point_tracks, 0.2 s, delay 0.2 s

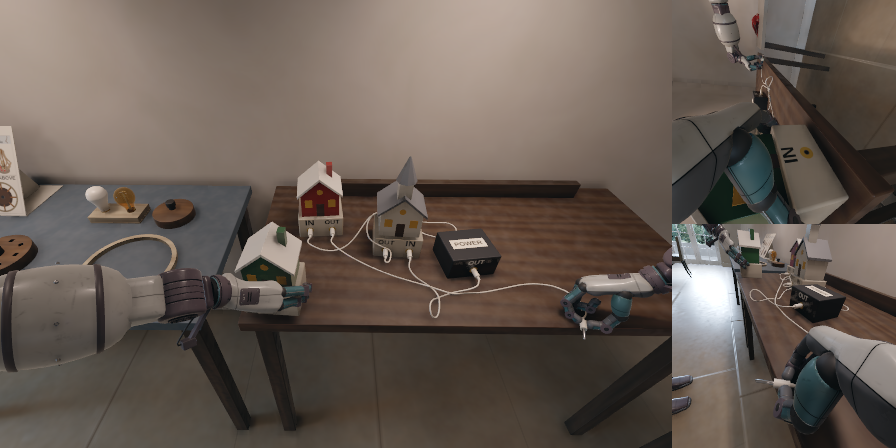R 607 249 796, -26 90 34, -79 -40 47, 1, tips 24 41 133, 28 70 135, 9 56 81. L -154 165 794, 6 4 100, -100 -5 6, 119, tips 21 30 143, 29 -137 148, 6 -137 149. Base. Camera 702, 0 -77 -64
0: (606.0, 282.5, 0.755)
1: (584.4, 325.5, 0.791)
2: (574.8, 320.9, 0.801)
3: (0.024, 0.041, 0.133)
4: (0.028, 0.070, 0.135)
5: (0.009, 0.056, 0.081)
10: (258.2, 299.5, 0.674)
11: (245.3, 288.0, 0.798)
12: (300.6, 291.6, 0.790)
13: (0.021, 0.030, 0.143)
14: (0.029, -0.137, 0.148)
15: (0.006, -0.137, 0.149)
base: (0.000, 0.000, 0.000)

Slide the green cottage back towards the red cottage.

0: (605.7, 282.7, 0.756)
1: (583.9, 325.5, 0.792)
2: (574.7, 321.1, 0.801)
3: (0.024, 0.045, 0.132)
4: (0.028, 0.066, 0.134)
5: (0.009, 0.055, 0.082)
10: (258.0, 299.5, 0.676)
11: (244.9, 288.0, 0.800)
12: (300.2, 291.6, 0.791)
13: (0.023, -0.001, 0.152)
14: (0.029, -0.113, 0.156)
15: (0.006, -0.126, 0.152)
